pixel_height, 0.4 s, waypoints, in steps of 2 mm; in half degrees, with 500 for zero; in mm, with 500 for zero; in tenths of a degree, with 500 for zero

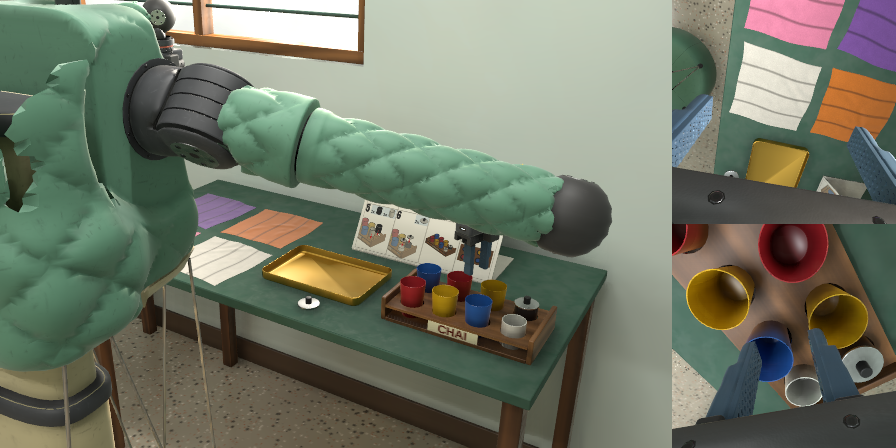R 321 690 1401, 0 100 0, 79 0 61, 40. L -450 402 1823, 0 100 0, 51 0 86, 110. Base. Camera 1626, 0 39 92, 100 -1 0

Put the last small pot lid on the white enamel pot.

R405260468500499500500 L164096612500500500500 B500500500
